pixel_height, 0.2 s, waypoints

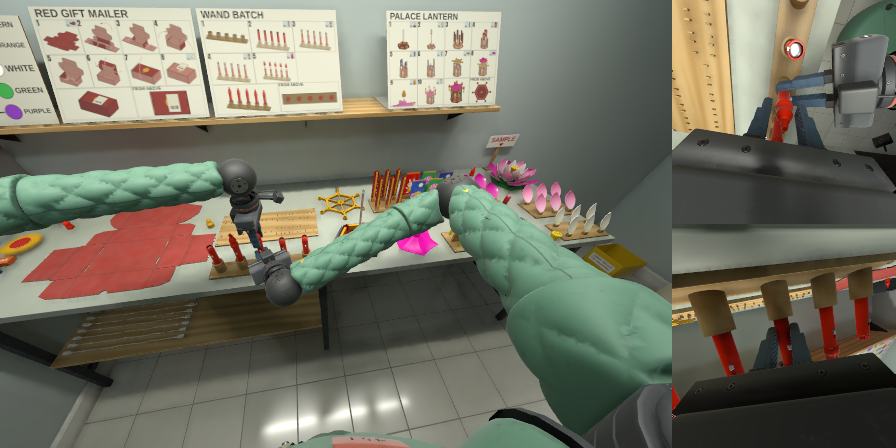R -231 540 467, -52 31 80, -84 0 -55, 18. L -234 483 471, 0 100 0, 10 0 -99, 33. Base. Camera 613, 0 67 75, 100 0 0

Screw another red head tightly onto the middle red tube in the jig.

R261252072500500500482 L257238130500498500498 B500500500
